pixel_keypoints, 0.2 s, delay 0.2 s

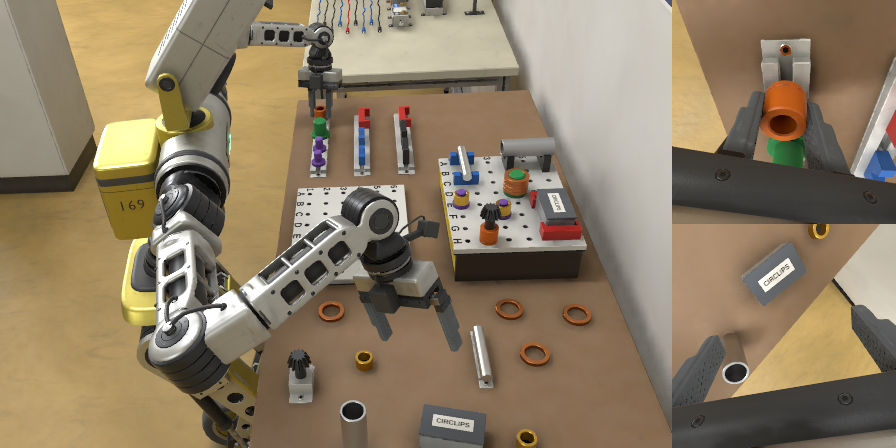R 119 161 1010, 36 83 43, 76 1 -66, 110. L -42 -306 1926, 1 90 44, 96 12 -26, 34. Base. Camera 976, -6 -79 -61

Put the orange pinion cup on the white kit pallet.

R554565500 L484249459492318460477316459 B500500500
